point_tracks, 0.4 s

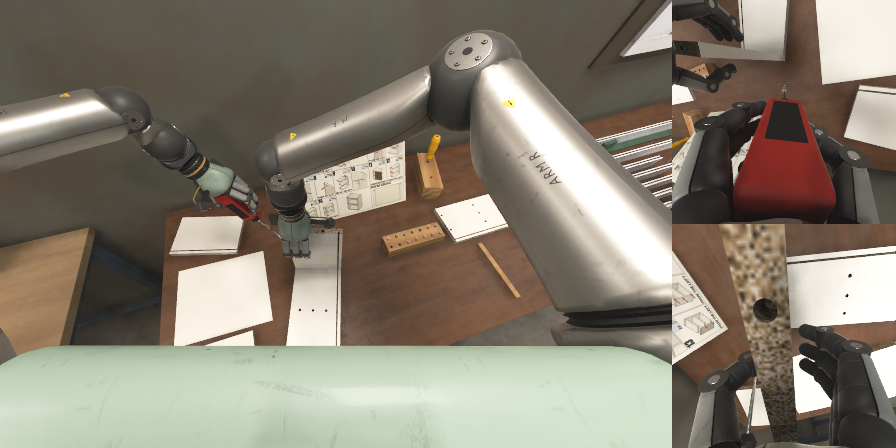R -98 52 674, 0 53 85, -3 85 -53, 35, tips 0 -27 145, 23 25 147, 0 25 147, -23 25 147. L -245 -47 661, 42 50 76, -91 21 36, 35, tips 0 25 144, 23 -27 146, 0 -28 146, -23 12 137. Base. Head 0 57. Camera 774, 0 -54 -84
0: (293.2, 218.1, 0.572)
1: (300.5, 233.2, 0.688)
2: (298.3, 250.9, 0.659)
3: (0.000, -0.027, 0.145)
4: (0.023, 0.025, 0.147)
5: (0.000, 0.025, 0.147)
6: (-0.023, 0.025, 0.147)
10: (208.5, 177.0, 0.570)
11: (236.5, 207.9, 0.671)
12: (252.4, 203.1, 0.651)
13: (0.000, 0.025, 0.144)
14: (0.023, -0.027, 0.146)
15: (0.000, -0.028, 0.146)
16: (-0.023, 0.012, 0.137)
base: (0.000, 0.000, 0.000)
head: (0.001, 1.000)

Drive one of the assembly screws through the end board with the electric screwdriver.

0: (293.3, 218.1, 0.572)
1: (300.2, 235.4, 0.684)
2: (298.7, 248.5, 0.663)
3: (0.000, -0.019, 0.145)
4: (0.023, 0.017, 0.147)
5: (0.000, 0.018, 0.147)
6: (-0.023, 0.017, 0.147)
10: (208.3, 176.7, 0.569)
11: (238.5, 207.1, 0.667)
12: (250.1, 203.6, 0.653)
13: (0.000, -0.010, 0.128)
14: (0.023, 0.000, 0.137)
15: (0.000, 0.002, 0.133)
